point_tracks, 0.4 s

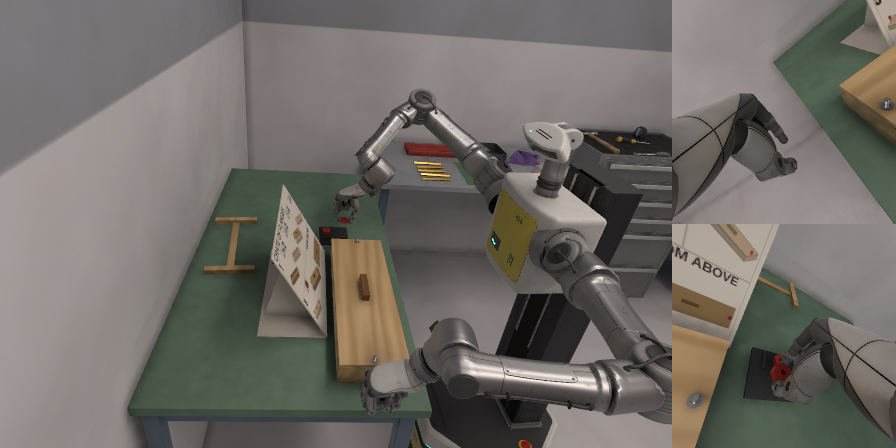R 33 -18 1546, -7 86 51, -95 -21 23, 13, tips 15 32 134, 17 72 135, 7 48 68, -11 47 60. L 92 379 875, -7 86 51, 100 5 5, 14, tips 15 -29 134, 16 -72 135, 7 -47 80, -11 -43 71. Base. Camera 866, 7 -86 -51
0: (346.8, 188.6, 1.485)
1: (348.2, 219.0, 1.542)
2: (339.7, 217.1, 1.549)
3: (0.015, 0.032, 0.134)
4: (0.017, 0.072, 0.135)
5: (0.007, 0.048, 0.068)
6: (-0.011, 0.047, 0.060)
10: (387.2, 365.8, 0.814)
11: (387.5, 405.5, 0.876)
12: (371.4, 405.0, 0.874)
13: (0.015, -0.029, 0.134)
14: (0.016, -0.072, 0.135)
15: (0.007, -0.047, 0.080)
16: (-0.011, -0.043, 0.071)
base: (0.000, 0.000, 0.000)

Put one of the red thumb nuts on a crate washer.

0: (350.8, 186.4, 1.453)
1: (350.5, 217.0, 1.511)
2: (345.1, 215.9, 1.515)
3: (0.015, 0.045, 0.130)
4: (0.018, 0.059, 0.132)
16: (-0.011, -0.043, 0.072)
